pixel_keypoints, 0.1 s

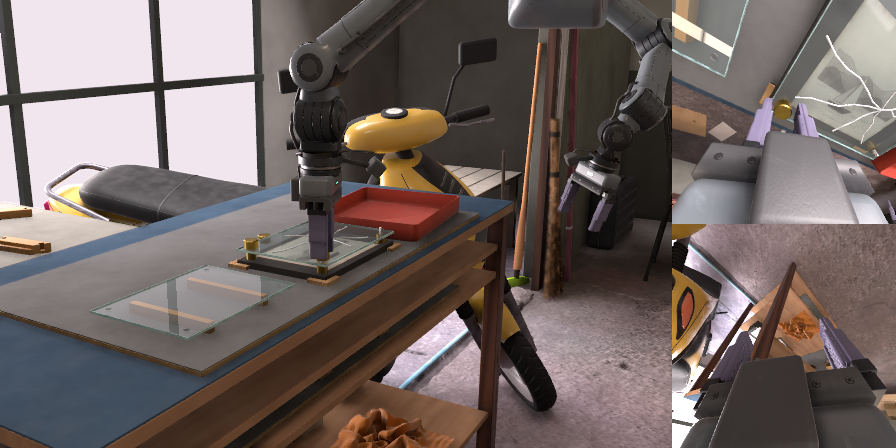R 579 -18 1751, -27 90 35, 43 44 -79, 94. L -23 38 1188, 0 97 25, 20 -25 95, 32. Base. Camera 1260, 0 -97 -25

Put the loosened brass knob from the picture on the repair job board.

L484425500494528497475540504 B500500500
